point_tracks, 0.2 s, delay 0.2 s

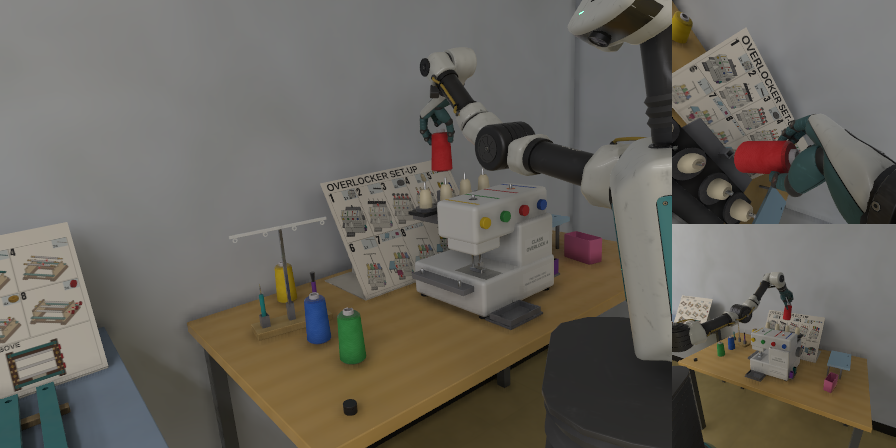R 293 -238 1391, 36 82 44, -70 -8 71, 43, tips 15 19 124, 24 77 125, 6 76 125, -10 43 56, -22 41 51. Base. Camera 1277, -10 -96 -25
0: (428.0, 97.6, 1.338)
1: (449.8, 137.1, 1.369)
2: (430.6, 138.1, 1.414)
3: (0.015, 0.019, 0.124)
4: (0.024, 0.077, 0.125)
5: (0.006, 0.076, 0.125)
6: (-0.010, 0.043, 0.056)
7: (-0.022, 0.041, 0.051)
base: (0.000, 0.000, 0.000)

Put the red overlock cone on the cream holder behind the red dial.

0: (442.4, 90.3, 1.302)
1: (464.4, 130.0, 1.336)
2: (450.5, 130.3, 1.375)
3: (0.016, 0.039, 0.120)
4: (0.022, 0.066, 0.123)
5: (0.006, 0.068, 0.124)
6: (-0.010, 0.043, 0.055)
7: (-0.021, 0.041, 0.051)
